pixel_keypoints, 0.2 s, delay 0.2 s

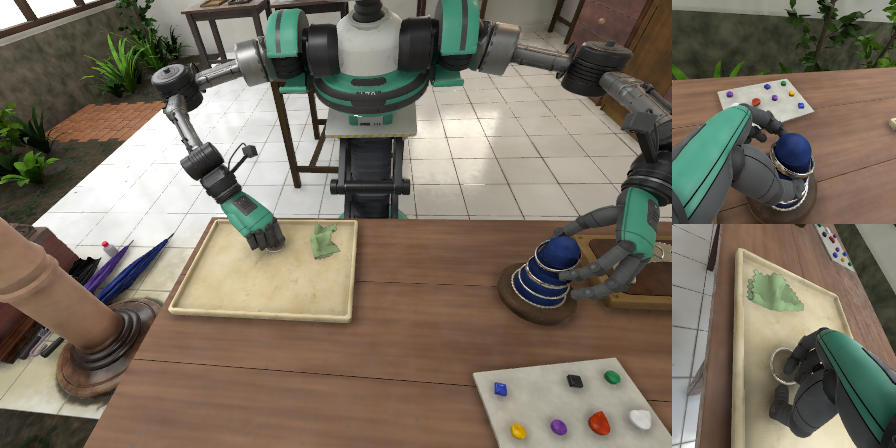R -155 43 707, 8 71 70, 81 36 -46, 6, tips 17 32 106, 18 62 107, 6 43 74, -10 40 66, -21 39 59. L 356 53 486, -60 50 62, 10 -72 68, 63, tips 15 -15 125, 21 -81 125, 4 -105 126, -13 -97 121, -29 -98 105. Base. Camera 515, -9 -71 -70

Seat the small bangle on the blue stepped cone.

R418467500427522502437531498t500501500i500501501m500500500r500500500l500500500 L818490499712517503735584496t500498500i500502500m500492498r500494498l499496498
